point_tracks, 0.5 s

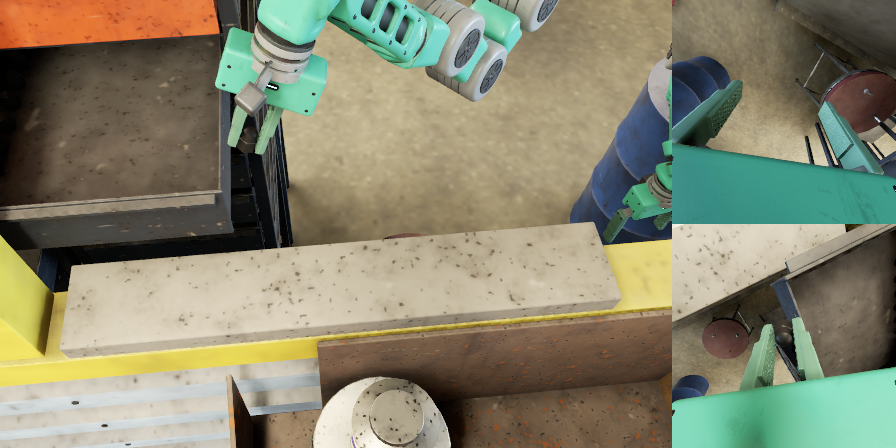R -111 -95 760, -36 63 69, -93 -25 -26, 23. L 604 9 1251, 0 53 85, -97 22 -13, 104. Base. Camera 2043, -1 -53 -85
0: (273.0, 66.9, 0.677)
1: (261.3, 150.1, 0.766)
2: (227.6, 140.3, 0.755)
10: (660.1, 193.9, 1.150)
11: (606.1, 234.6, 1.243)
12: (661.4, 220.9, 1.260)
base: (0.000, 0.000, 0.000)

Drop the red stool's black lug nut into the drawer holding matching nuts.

0: (243.9, 60.1, 0.675)
1: (235.6, 143.8, 0.764)
2: (205.2, 135.1, 0.755)
10: (660.3, 193.8, 1.149)
11: (606.3, 234.5, 1.243)
12: (661.6, 220.8, 1.259)
